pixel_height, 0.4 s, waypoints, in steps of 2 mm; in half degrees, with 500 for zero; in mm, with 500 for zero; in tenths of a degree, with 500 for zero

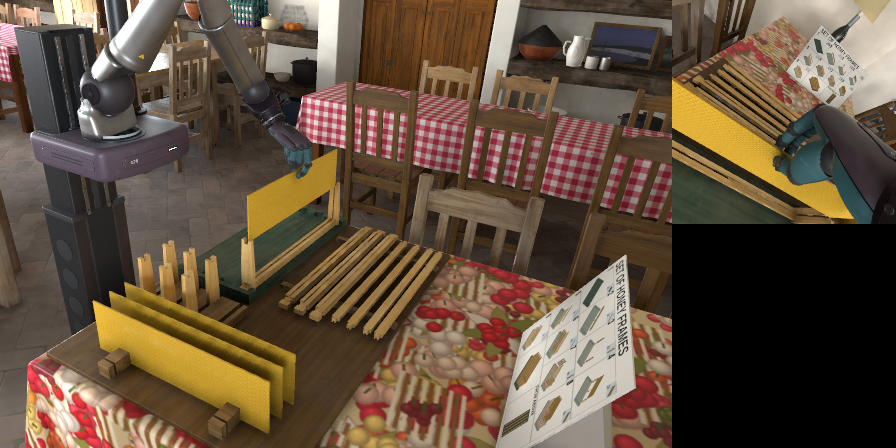R -73 499 1277, 6 100 -3, 89 -7 -45, 0, tips 15 39 124, 23 53 125, 6 53 125, -10 43 56, -22 42 51. Base. Camera 1526, 2 45 89, 100 -5 0

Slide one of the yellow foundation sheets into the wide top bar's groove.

R297193483501500500500t501510497i499494498m500495497r500500500l500500500 B500500500
